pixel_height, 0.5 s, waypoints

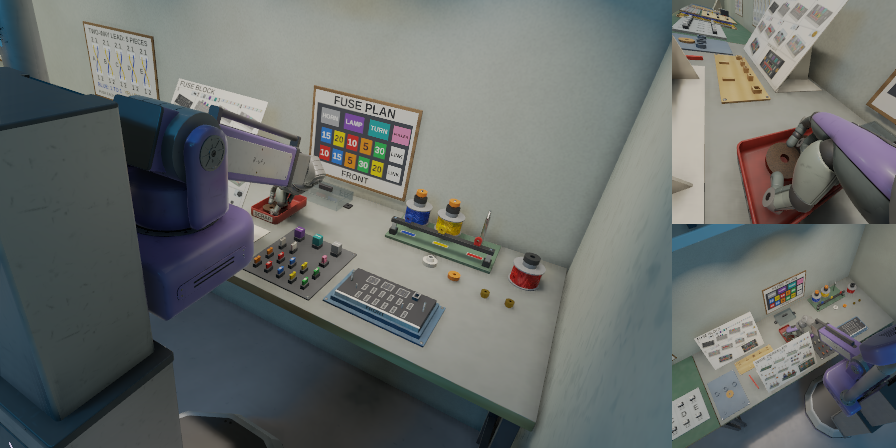R -139 646 1190, -38 92 -10, -25 0 97, 18, tips 18 20 107, 17 74 104, 7 33 70, -8 29 64, -17 31 56. Base. Camera 656, 5 49 87, 100 -10 0

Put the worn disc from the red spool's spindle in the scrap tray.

R270209009500500500485t500502500i500499500m500500501r500500500l501500501 B500500500
